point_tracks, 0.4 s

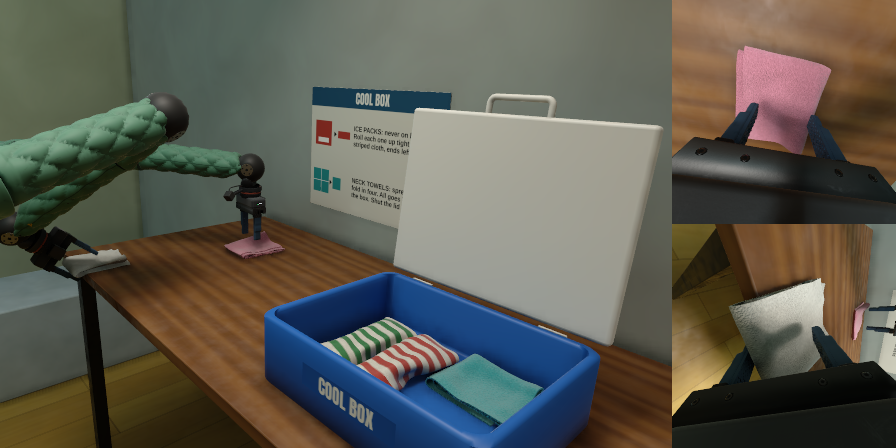R -714 115 1423, 55 50 67, 50 -84 21, 75. L -270 28 1597, -4 96 27, -61 -23 76, 69. Camera 525, 3 -96 -27
0: (43.2, 243.7, 1.343)
1: (72.8, 278.1, 1.413)
2: (93.1, 249.2, 1.433)
10: (249.6, 195.0, 1.564)
11: (243.4, 228.5, 1.630)
12: (256.8, 235.4, 1.563)

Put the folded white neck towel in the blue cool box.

0: (38.6, 240.3, 1.333)
1: (72.5, 269.6, 1.407)
2: (85.6, 251.0, 1.420)
10: (249.7, 195.0, 1.564)
11: (243.4, 228.5, 1.630)
12: (256.8, 235.5, 1.563)
